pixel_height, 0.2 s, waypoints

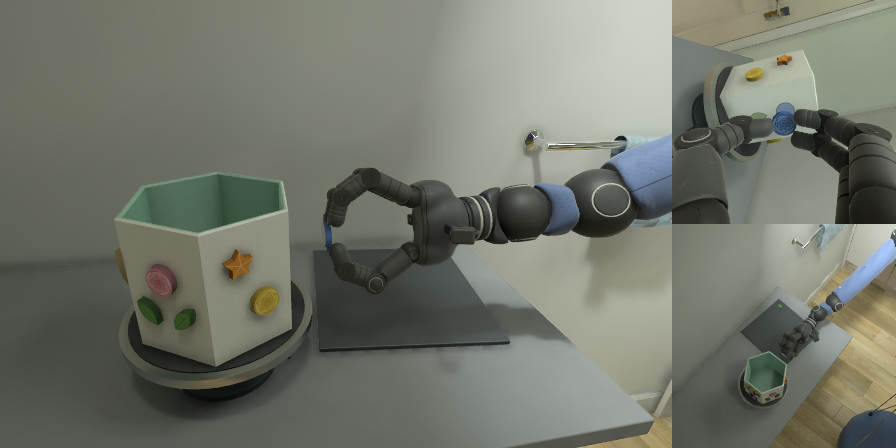R -4 213 435, -98 4 -20, -10 -96 27, 21, tips 0 -24 159, 15 20 160, -15 20 160. Camera 408, 1 42 91, 100 -2 0

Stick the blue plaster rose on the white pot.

R322234195501502505485t500505498i500496498m500496498
